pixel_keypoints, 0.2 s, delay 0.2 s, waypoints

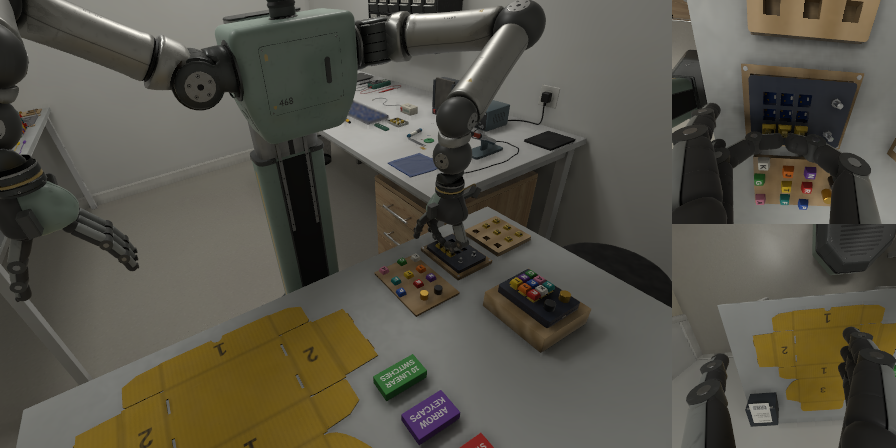R -393 73 570, 10 82 57, 88 -34 33, 126, tips 0 -75 145, 23 74 147, 0 74 147, -23 74 147. L 259 52 889, 10 82 56, 46 46 -76, 1, tips 0 10 129, 23 -78 145, 0 -8 130, -23 -78 145. Base. Camera 603, -10 -82 -56

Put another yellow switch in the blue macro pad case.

R199469501188597500294543500 L631455498630525494621516500t500502500i500480488m500498500r500483491 B500500500
